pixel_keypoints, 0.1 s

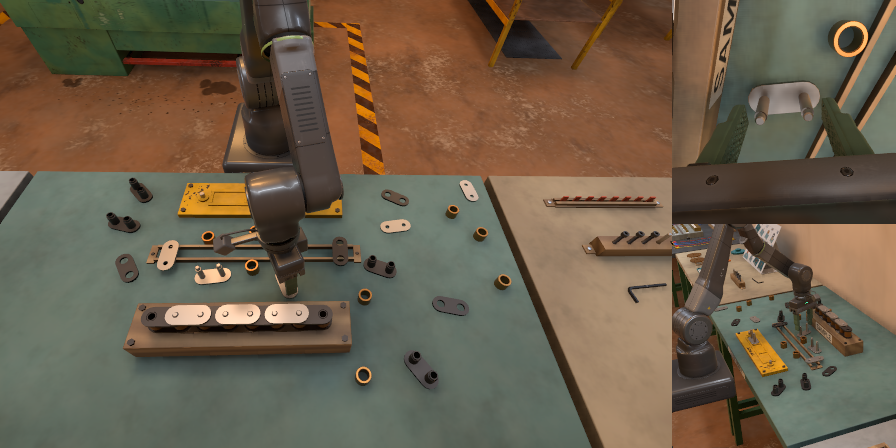R -100 96 648, -5 60 80, -43 -74 52, 64. Base. Camera 626, 5 -60 -80

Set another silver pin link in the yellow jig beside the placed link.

R444529523457604520442553519 B500500500
